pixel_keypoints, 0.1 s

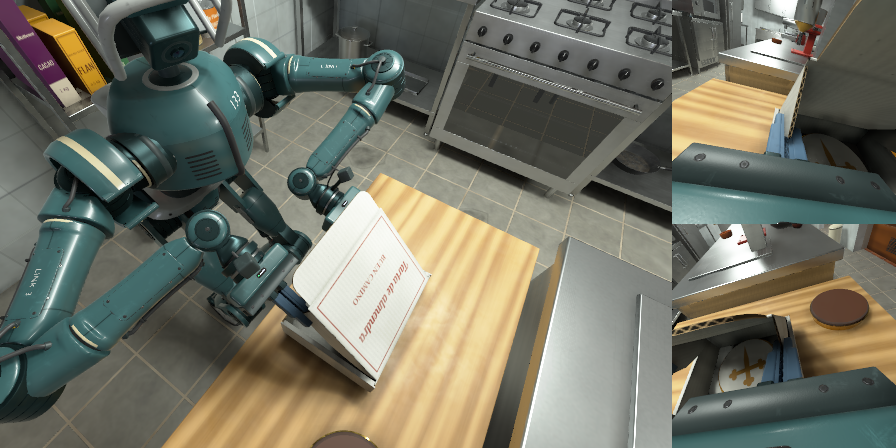R -49 154 508, 72 68 14, -55 68 -48, 2. L 100 30 642, 82 56 -12, -53 67 -51, 2. Base. Camera 1458, 5 -57 -82

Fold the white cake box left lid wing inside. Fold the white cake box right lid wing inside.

R417567503476628509466648504 L500474498543528497550514502 B500500500
